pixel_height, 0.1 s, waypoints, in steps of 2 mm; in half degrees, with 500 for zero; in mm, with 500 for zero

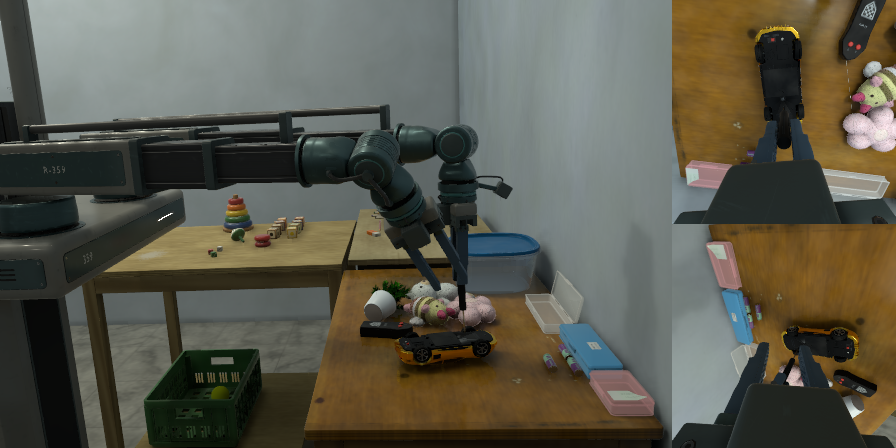R 161 280 890, 47 83 29, -88 42 22, 34. L 206 320 1019, 1 100 -1, -13 1 99, 14. Camera 1227, -1 20 98, 100 6 0

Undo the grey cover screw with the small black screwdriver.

R447273476499499500500 L459272456500499500486
